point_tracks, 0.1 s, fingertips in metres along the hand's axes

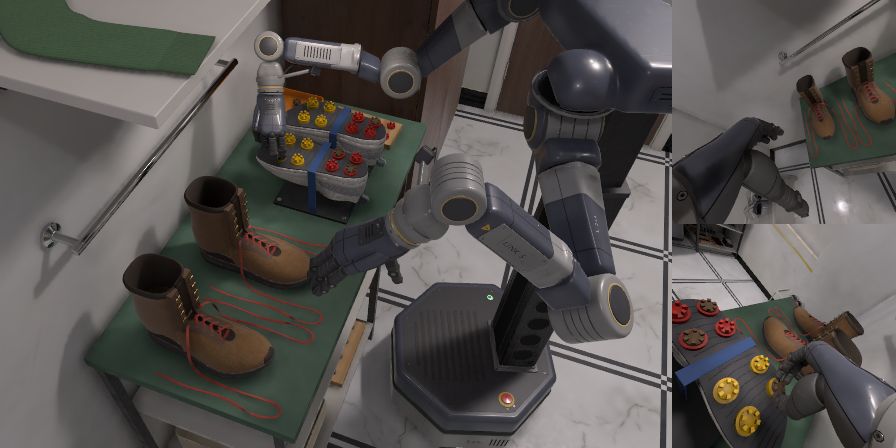R -136 -175 1431, -2 65 76, 2 76 -65, 17, tips 14 30 124, 24 62 125, 6 62 125, -10 43 57, -21 41 52. L 33 78 901, -1 65 76, 100 3 -1, 96, tips 15 12 123, 21 -106 124, 4 -106 125, -13 -107 122, -28 -104 102. Base. Camera 1144, 1 -65 -76
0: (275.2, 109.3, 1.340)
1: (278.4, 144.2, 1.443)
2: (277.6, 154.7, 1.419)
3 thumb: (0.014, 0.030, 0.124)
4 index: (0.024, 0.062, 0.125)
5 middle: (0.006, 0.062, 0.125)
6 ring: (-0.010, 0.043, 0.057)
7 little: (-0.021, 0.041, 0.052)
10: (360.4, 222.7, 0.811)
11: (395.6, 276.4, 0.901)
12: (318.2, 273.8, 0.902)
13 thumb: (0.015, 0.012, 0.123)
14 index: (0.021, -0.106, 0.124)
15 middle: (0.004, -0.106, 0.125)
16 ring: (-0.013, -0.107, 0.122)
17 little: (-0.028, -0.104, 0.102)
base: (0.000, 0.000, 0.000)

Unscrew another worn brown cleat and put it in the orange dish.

0: (274.4, 101.5, 1.332)
1: (278.2, 139.3, 1.429)
2: (277.5, 145.4, 1.416)
3 thumb: (0.015, 0.041, 0.121)
4 index: (0.023, 0.056, 0.124)
5 middle: (0.006, 0.058, 0.124)
6 ring: (-0.010, 0.043, 0.056)
10: (359.8, 222.7, 0.811)
11: (395.0, 276.4, 0.901)
12: (317.7, 273.8, 0.902)
